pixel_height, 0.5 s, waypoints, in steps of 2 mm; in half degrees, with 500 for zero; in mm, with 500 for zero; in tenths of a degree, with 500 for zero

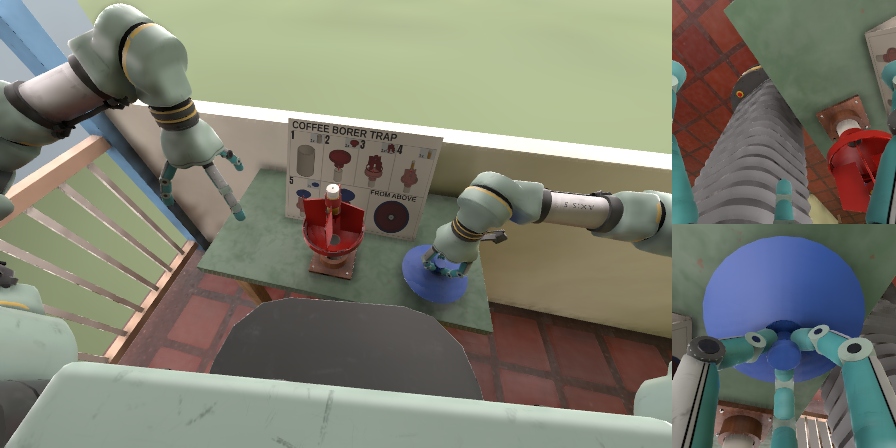R 257 519 267, 0 100 0, -42 0 -91, 14, tips 0 -15 144, 13 8 145, -13 8 145. L -246 339 340, -1 100 -5, 25 5 97, 142, tips 0 90 142, 78 -45 142, -78 -45 142. Base. Camera 1398, 0 79 61, 100 0 0

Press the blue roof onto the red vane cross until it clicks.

R448224517500500500523t500534475i460476459m540477460 L216192529t500500500i501500500m500500500 B500500500
